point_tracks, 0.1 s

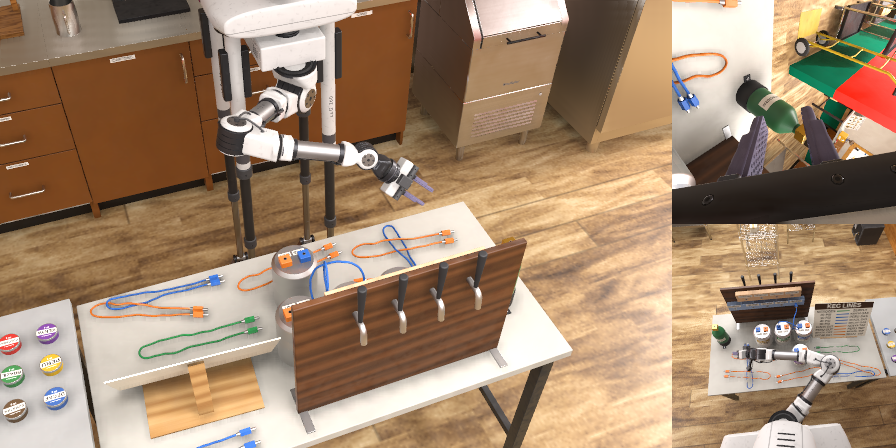R 255 -83 2096, 78 47 41, 55 -83 -9, 35. Base. Camera 2450, 1 -71 -71
0: (392.2, 173.5, 2.047)
1: (418.0, 202.2, 2.098)
2: (428.7, 186.2, 2.093)
base: (0.000, 0.000, 0.000)

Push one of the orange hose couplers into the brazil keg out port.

0: (401.2, 178.2, 2.096)
1: (425.3, 206.7, 2.149)
2: (433.3, 190.5, 2.159)
